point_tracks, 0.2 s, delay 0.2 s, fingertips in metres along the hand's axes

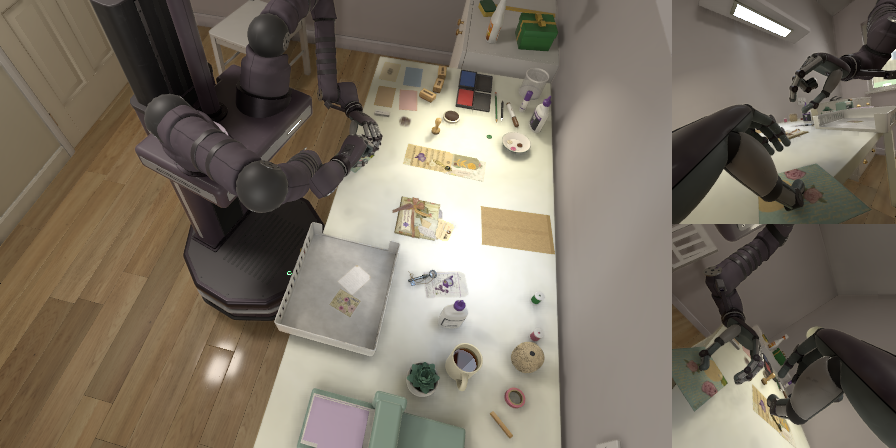R 95 -221 1358, 56 1 83, 18 -98 -11, 14, tips 15 20 139, 15 63 140, 7 35 79, -9 32 70, -22 32 63. L 83 -247 1482, -2 100 6, -61 -6 79, 53, tips 16 -7 137, 21 -75 141, 4 -75 141, -12 -75 136, -28 -77 121. Camera 1131, 0 -55 -83
0: (344.5, 146.8, 1.259)
1: (364.1, 158.2, 1.360)
2: (366.2, 147.5, 1.356)
3 thumb: (0.015, 0.020, 0.139)
4 index: (0.015, 0.063, 0.140)
5 middle: (0.007, 0.035, 0.079)
6 ring: (-0.009, 0.032, 0.070)
7 little: (-0.022, 0.032, 0.063)
10: (359.9, 116.1, 1.474)
11: (352.3, 152.1, 1.511)
12: (366.2, 150.7, 1.453)
13 thumb: (0.016, -0.007, 0.137)
14 index: (0.021, -0.075, 0.141)
15 middle: (0.004, -0.075, 0.141)
16 ring: (-0.012, -0.075, 0.136)
17 little: (-0.028, -0.077, 0.121)

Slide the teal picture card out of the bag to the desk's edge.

0: (329.2, 148.2, 1.320)
1: (346.8, 148.6, 1.426)
2: (349.0, 138.4, 1.411)
3 thumb: (0.015, 0.020, 0.140)
4 index: (0.015, 0.064, 0.141)
7 little: (-0.023, 0.032, 0.063)
10: (359.6, 116.7, 1.478)
11: (351.3, 152.7, 1.517)
12: (366.6, 151.1, 1.454)
13 thumb: (0.014, 0.001, 0.137)
